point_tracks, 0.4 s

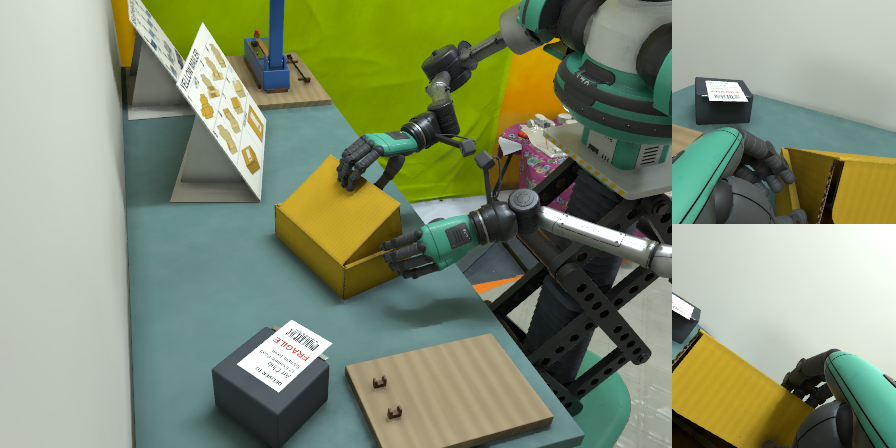R 48 -64 1101, -54 83 16, -63 -28 -72, 43, tips 15 22 124, 21 80 125, 4 80 125, -13 79 122, -28 76 109. L 103 38 1026, -68 24 69, 64 -25 72, 25, tips 17 -27 124, 21 -67 126, 4 -67 125, -12 -67 122, -28 -69 109. Base. Camera 689, 4 -83 -56
0: (396.5, 133.4, 1.082)
1: (370.7, 193.7, 1.124)
2: (350.2, 182.9, 1.078)
3: (0.015, 0.022, 0.124)
4: (0.021, 0.080, 0.125)
5: (0.004, 0.080, 0.125)
6: (-0.013, 0.079, 0.122)
7: (-0.028, 0.076, 0.109)
10: (451.0, 229.1, 0.943)
11: (401.6, 241.6, 1.042)
12: (386.8, 248.8, 1.010)
13: (0.017, -0.027, 0.124)
14: (0.021, -0.067, 0.126)
15: (0.004, -0.067, 0.125)
16: (-0.012, -0.067, 0.122)
17: (-0.028, -0.069, 0.109)
base: (0.000, 0.000, 0.000)

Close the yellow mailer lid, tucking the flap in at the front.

0: (394.4, 138.0, 1.086)
1: (367.4, 197.0, 1.123)
2: (351.5, 189.3, 1.088)
3: (0.016, 0.025, 0.124)
4: (0.021, 0.074, 0.125)
5: (0.004, 0.076, 0.125)
6: (-0.013, 0.076, 0.121)
7: (-0.027, 0.076, 0.109)
10: (450.1, 227.3, 0.944)
11: (402.7, 240.4, 1.047)
12: (384.7, 249.1, 1.007)
13: (-0.002, -0.018, 0.123)
16: (-0.012, -0.067, 0.121)
